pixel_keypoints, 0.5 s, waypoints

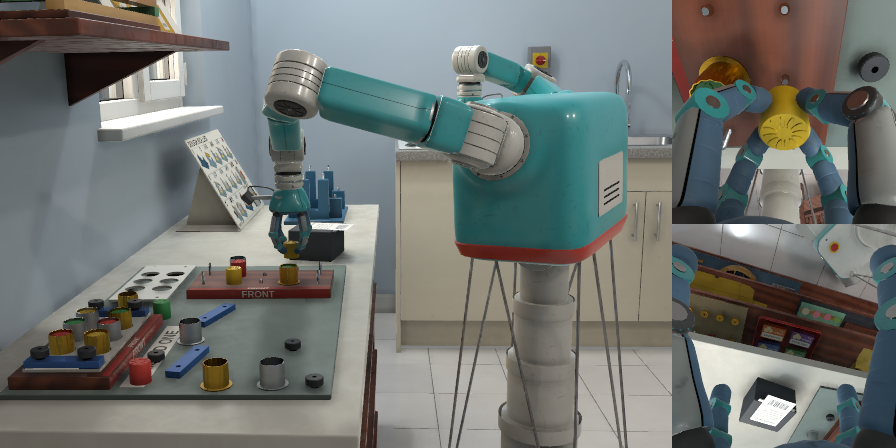R 330 -189 1902, 2 98 20, -53 18 -83, 126, tips 0 -73 123, 72 0 123, 0 72 123, -72 0 123. L -94 48 1611, 3 98 20, -67 -13 73, 26, tips 0 20 123, 20 0 122, 0 -20 123, -20 0 122. Base. Camera 457, -2 -98 -20

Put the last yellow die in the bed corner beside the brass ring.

R632313500 L453474505450555502459559509t500488494i484501493m500519491r516501493 B500500500
